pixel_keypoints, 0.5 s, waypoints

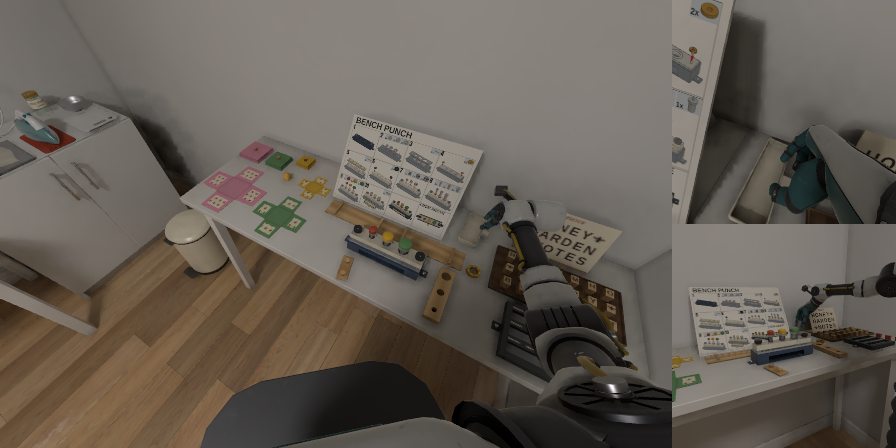R 480 -9 844, -29 44 85, 58 -63 52, 20, tips 15 22 124, 15 71 126, 6 43 74, -10 40 66, -21 39 60. Base. Camera 1517, 0 -64 -77

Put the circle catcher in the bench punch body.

R687475512652507511655496511t500500500i500499499m500500500l500500500 B500500500
